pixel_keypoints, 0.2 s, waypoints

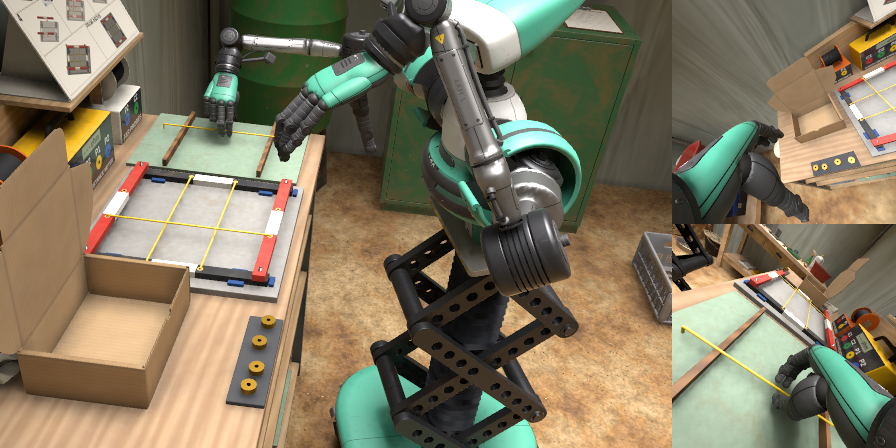R -273 -236 1780, -10 89 45, -6 45 -89, 13, tips 15 33 124, 24 61 125, 7 61 126, -10 40 66, -22 39 59. L -12 -105 945, -9 83 55, 98 -2 20, 96, tips 15 12 123, 21 -106 124, 4 -106 125, -13 -107 122, -28 -104 102. Base. Camera 1701, 9 -83 -55

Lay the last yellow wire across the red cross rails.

R392289500392356498390360502t500503500i500498500m500497500r500500500l500500500 L498252500 B500500500
